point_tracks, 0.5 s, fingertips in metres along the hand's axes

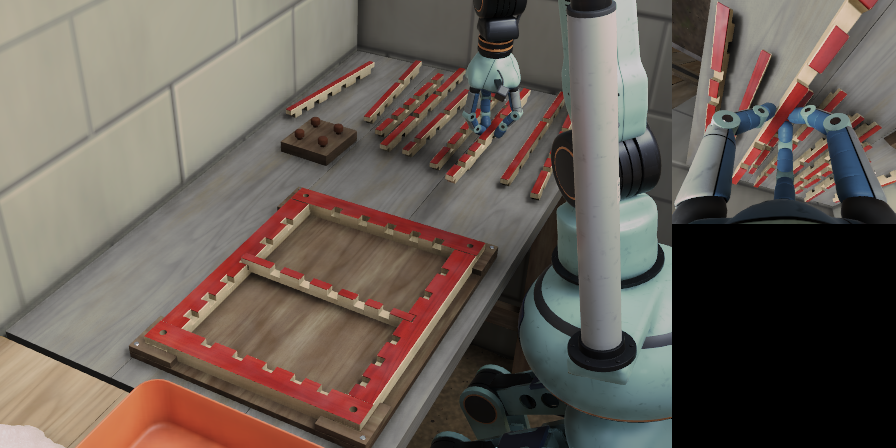R 277 -174 1627, 3 82 58, -87 -26 41, 13, tips 0 -19 147, 9 8 144, -10 8 144. Base. Camera 889, 0 -82 -58
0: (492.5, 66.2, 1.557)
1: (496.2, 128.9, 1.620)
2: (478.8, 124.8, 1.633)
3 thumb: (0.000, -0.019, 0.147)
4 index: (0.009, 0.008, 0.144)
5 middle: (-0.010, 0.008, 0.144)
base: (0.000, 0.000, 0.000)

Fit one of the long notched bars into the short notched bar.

0: (461.7, 94.9, 1.471)
1: (464.0, 159.6, 1.534)
2: (453.2, 157.0, 1.542)
3 thumb: (0.000, -0.011, 0.144)
4 index: (0.008, 0.005, 0.143)
5 middle: (-0.008, 0.005, 0.143)
